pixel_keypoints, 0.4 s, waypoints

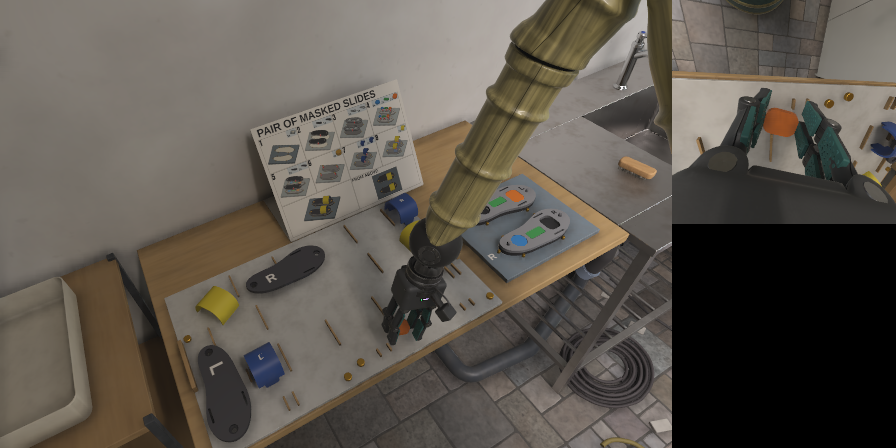R 133 206 887, -14 77 63, -95 8 -31, 43. Base. Camera 853, -7 -70 -71

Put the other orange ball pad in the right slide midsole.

R629529545627593534600589555 B500500500
